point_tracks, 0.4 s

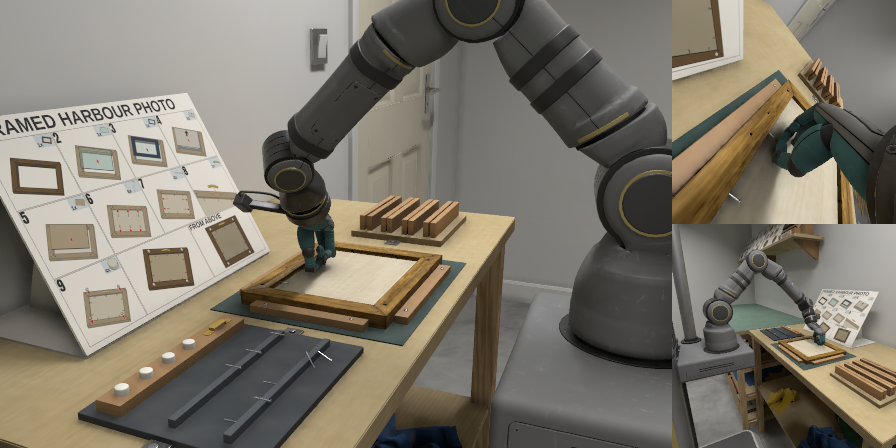R -29 72 994, 1 96 28, 41 -25 88, 0, tips 15 35 91, 16 45 92, 6 37 62. Base. Camera 352, 0 -96 -27
0: (314.8, 193.4, 0.961)
1: (313.1, 272.9, 0.985)
2: (318.8, 268.7, 1.003)
3: (0.015, 0.035, 0.091)
4: (0.016, 0.045, 0.092)
5: (0.006, 0.037, 0.062)
base: (0.000, 0.000, 0.000)

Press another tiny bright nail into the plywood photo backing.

0: (307.8, 192.7, 0.965)
1: (306.3, 271.9, 0.989)
2: (312.2, 267.7, 1.007)
3: (0.016, 0.041, 0.087)
4: (0.017, 0.038, 0.088)
5: (0.006, 0.037, 0.058)
